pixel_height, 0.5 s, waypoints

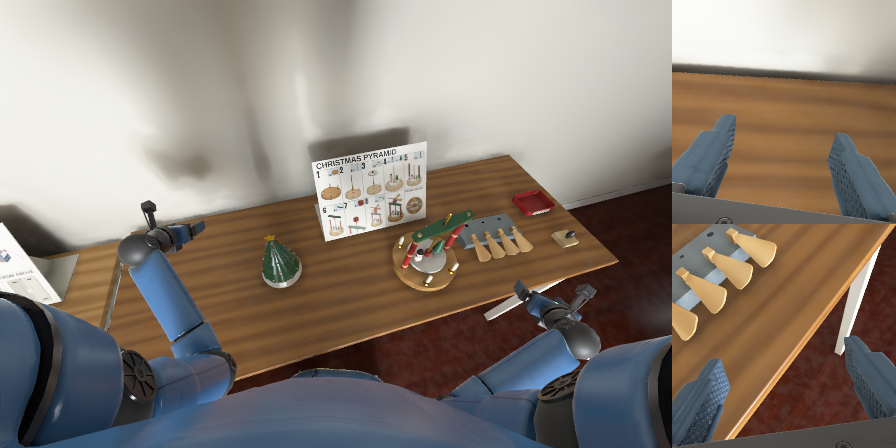R 584 713 260, 38 64 66, 87 0 -50, 94. L -462 644 450, -9 66 74, 99 0 12, 76. Base. Head 3 54. Camera 826, 0 81 58, 100 0 0

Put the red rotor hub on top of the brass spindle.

R537293113 L145245092503462500500 B500500500
